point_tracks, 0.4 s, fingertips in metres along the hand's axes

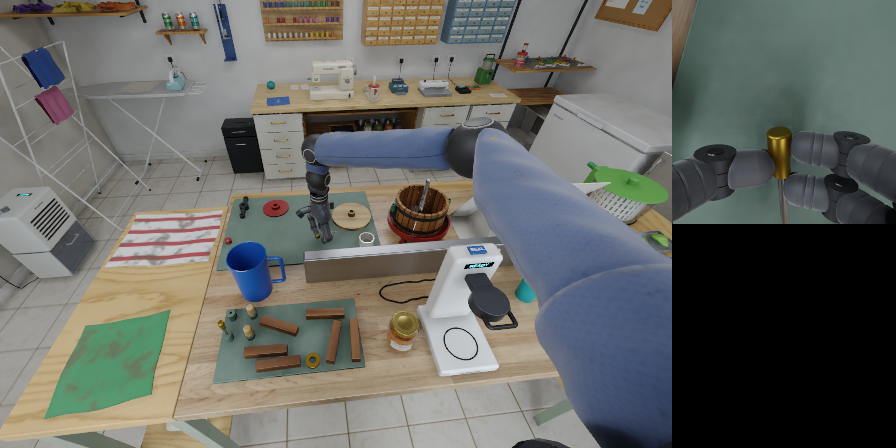R -55 44 1070, 1 72 69, -41 -63 66, 7, tips 0 -18 159, 15 13 160, -15 11 160. Base. Head -9 43. Camera 809, 0 -73 -69
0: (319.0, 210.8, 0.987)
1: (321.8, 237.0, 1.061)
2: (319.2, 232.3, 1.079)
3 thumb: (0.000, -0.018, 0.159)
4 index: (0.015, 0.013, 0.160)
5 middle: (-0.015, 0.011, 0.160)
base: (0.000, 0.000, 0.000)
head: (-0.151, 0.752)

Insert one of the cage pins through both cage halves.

0: (318.7, 200.2, 0.954)
1: (321.3, 227.4, 1.031)
2: (319.2, 223.9, 1.044)
3 thumb: (0.000, -0.014, 0.156)
4 index: (0.015, 0.010, 0.159)
5 middle: (-0.015, 0.009, 0.159)
